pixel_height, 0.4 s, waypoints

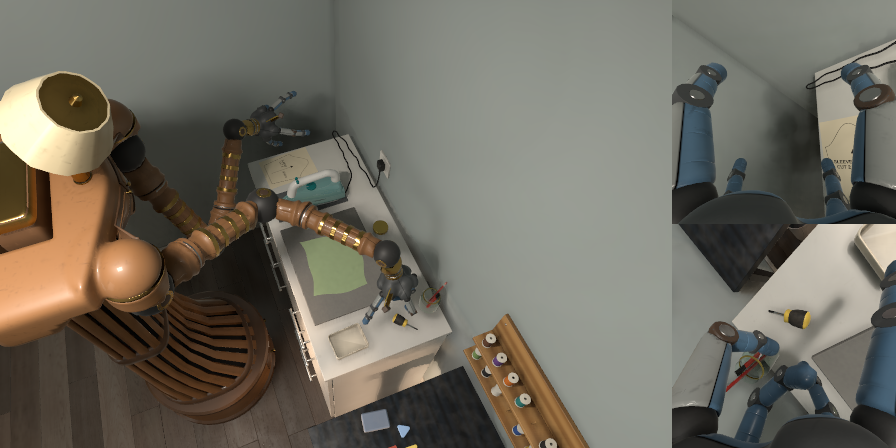R 217 1481 605, 28 95 -16, -38 27 89, 45, tips 0 -22 164, 147 0 157, 0 42 179, 26 0 114. L -217 1355 1338, 55 50 67, 77 0 -64, 195, tips 0 110 179, 110 0 179, 0 -110 179, -110 0 179. Camera 1586, -1 85 53, 100 1 0

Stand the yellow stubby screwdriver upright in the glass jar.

R401308087521553511501t500500500i500500500m500499500r500500501 L285119231
